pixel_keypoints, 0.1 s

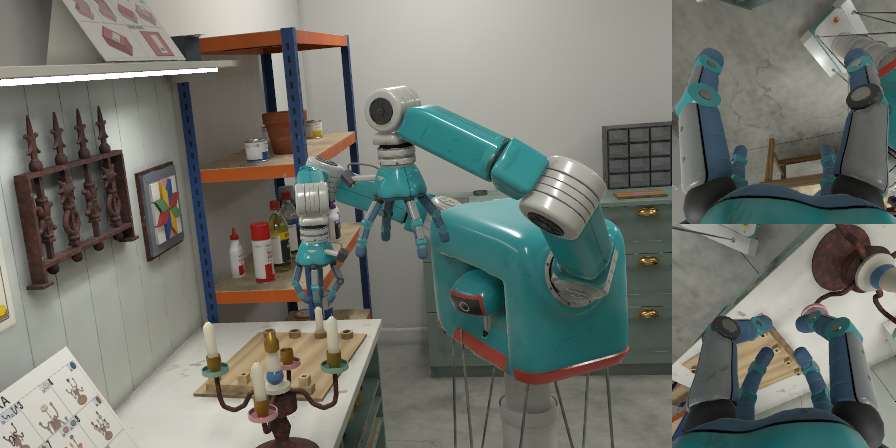R -37 157 1638, 6 98 20, -100 4 9, 35, tips 0 -24 123, 24 0 123, 0 24 123, -25 0 123. L 107 30 1228, 9 98 20, -32 -16 93, 126, tips 0 73 123, 73 0 123, 0 -73 123, -73 0 123. Base. Camera 774, -9 -98 -20

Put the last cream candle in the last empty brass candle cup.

R474529539492607539465608539t500500500i501500500m500500500r500500500 L560416500548515500585540500
